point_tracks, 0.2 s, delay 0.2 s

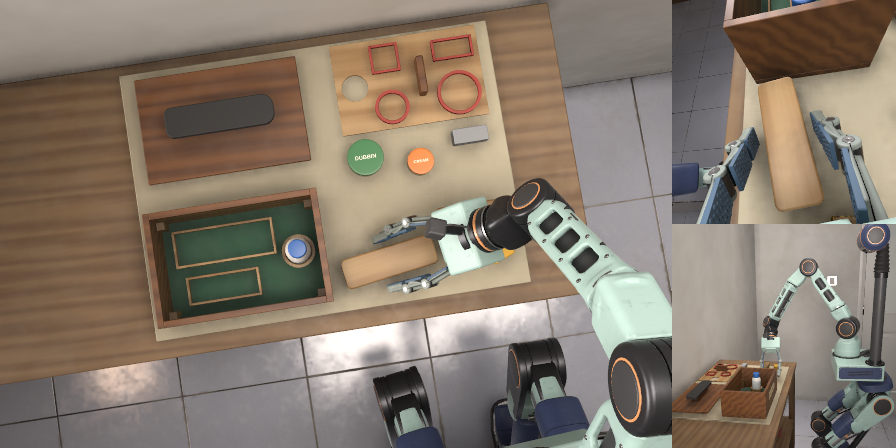R 89 56 1355, -64 26 72, -30 -95 8, 66. Base. Camera 1406, 1 -8 -100
0: (450.2, 240.5, 1.268)
1: (401.4, 286.2, 1.352)
2: (384.5, 233.0, 1.358)
base: (0.000, 0.000, 0.000)

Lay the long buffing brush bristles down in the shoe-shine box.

0: (450.1, 240.7, 1.269)
1: (397.2, 273.0, 1.354)
2: (388.7, 246.1, 1.358)
